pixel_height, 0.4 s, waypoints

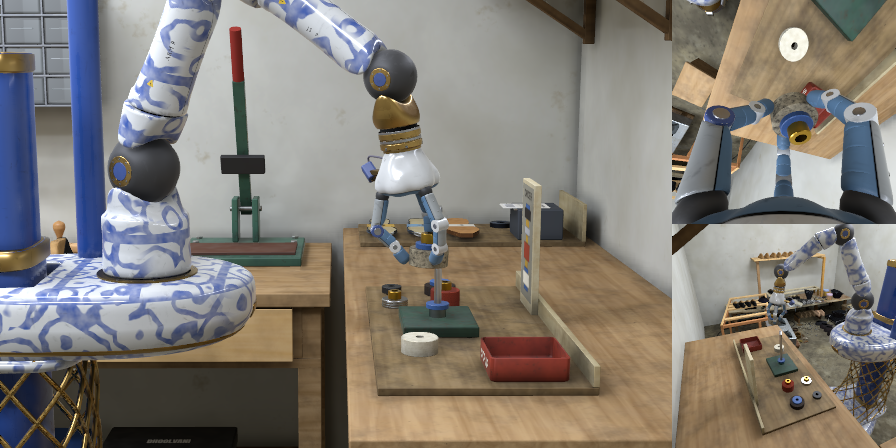R 117 278 1444, 17 99 2, 98 -17 5, 48, tips 0 -22 146, 34 18 147, -32 18 147. Base. Camera 457, 0 16 99, 100 0 0

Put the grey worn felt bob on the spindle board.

R415319086499500500484t500500500i482497495m518496495 B500500500
